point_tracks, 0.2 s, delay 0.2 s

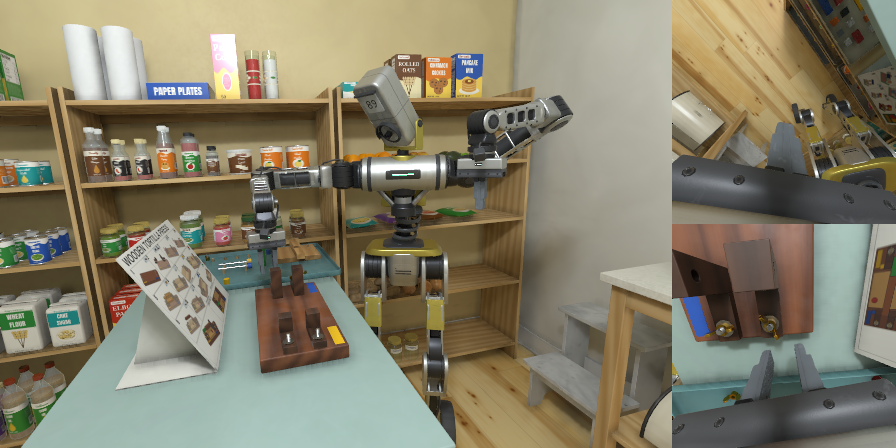R -211 140 1092, 3 98 21, -92 11 -37, 28. L 380 -51 919, 5 98 20, -77 -9 63, 0. Base. Camera 439, -4 -98 -20
0: (264.7, 230.5, 1.066)
1: (275.1, 266.5, 1.101)
2: (259.9, 269.0, 1.083)
10: (480.6, 157.5, 0.895)
11: (475.0, 203.5, 0.926)
12: (482.8, 203.9, 0.913)
base: (0.000, 0.000, 0.000)

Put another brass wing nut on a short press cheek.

0: (250.3, 226.4, 1.138)
1: (259.3, 260.0, 1.178)
2: (245.1, 262.2, 1.156)
10: (480.4, 157.4, 0.896)
11: (474.8, 203.4, 0.926)
12: (482.6, 203.8, 0.913)
